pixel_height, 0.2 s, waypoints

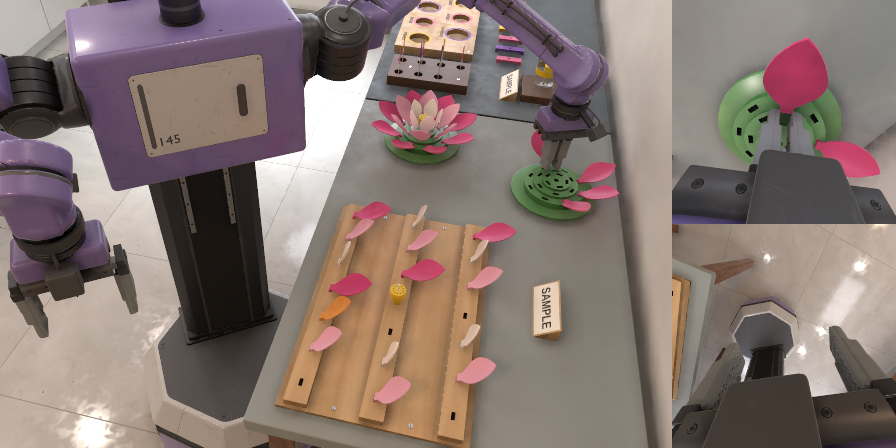R -297 606 460, 0 100 0, -94 0 -35, 94. L 447 791 987, 0 100 -1, 99 0 15, 11. Base. Camera 840, 1 70 71, 100 -1 0

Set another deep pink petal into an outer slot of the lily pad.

R086310234 L549163042500500500496 B500500500
